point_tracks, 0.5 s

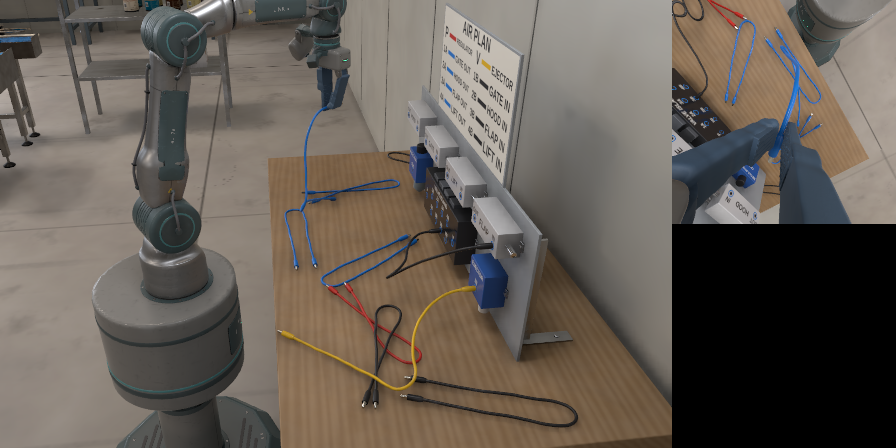R -18 -299 1544, 2 86 51, -71 -34 62, 9. Base. Camera 1663, -1 -87 -50
0: (326.4, 56.9, 1.483)
1: (331.9, 105.7, 1.536)
2: (324.0, 103.2, 1.553)
base: (0.000, 0.000, 0.000)

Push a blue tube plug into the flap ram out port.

0: (325.9, 88.3, 1.394)
1: (332.1, 138.4, 1.449)
2: (322.7, 136.6, 1.460)
